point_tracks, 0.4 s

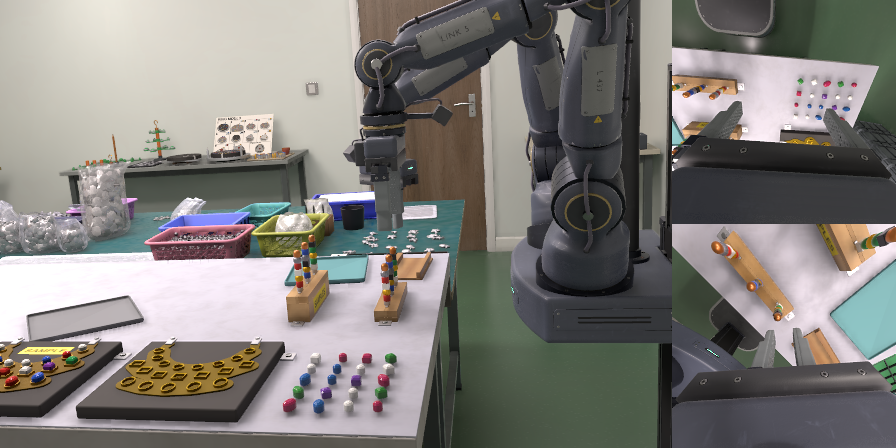R 107 -6 1397, 8 97 21, -71 -10 70, 23. L 82 -15 1090, 8 97 21, -20 22 -95, 110. Base. Camera 1297, -8 -97 -21
0: (386.2, 159.0, 1.371)
1: (398.5, 221.1, 1.381)
2: (381.7, 219.1, 1.412)
10: (383.8, 134.0, 1.065)
11: (383.1, 222.3, 1.028)
12: (394.4, 204.5, 1.152)
base: (0.000, 0.000, 0.000)

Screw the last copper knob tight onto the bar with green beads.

0: (385.1, 128.2, 1.404)
1: (404.5, 189.7, 1.401)
2: (374.0, 187.3, 1.457)
10: (383.8, 134.0, 1.065)
11: (383.1, 222.2, 1.028)
12: (394.3, 204.6, 1.152)
